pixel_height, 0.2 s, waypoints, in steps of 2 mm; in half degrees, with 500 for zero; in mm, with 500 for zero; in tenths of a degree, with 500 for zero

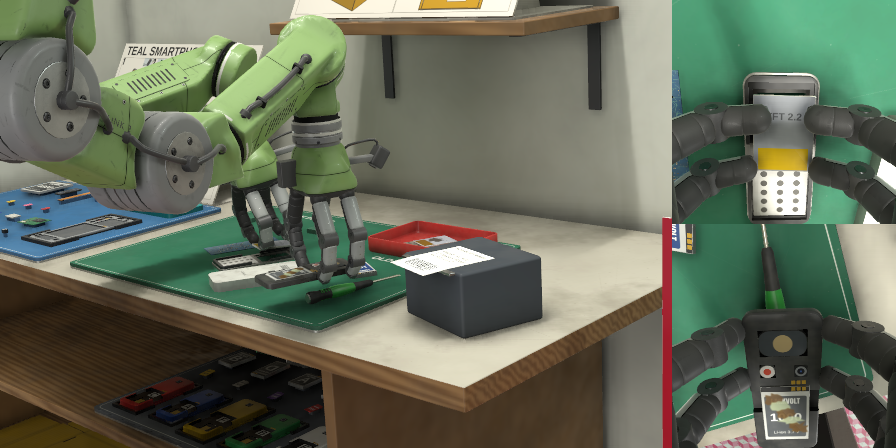R -37 372 1309, 0 100 0, 43 0 -90, 44, tips 18 -30 146, 18 29 146, -18 30 146, -18 -30 146. L -117 396 1517, 17 99 3, 37 -4 -93, 17, tips 18 18 128, 18 -15 127, -18 -24 131, -18 23 130. Base. Camera 1245, -2 24 97, 100 7 0

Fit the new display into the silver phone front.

R326263437500499500486t500514497i500482496m500480494r500520494 L272251419500500500499t500500500i500499500m500508497r500491497 B500500500
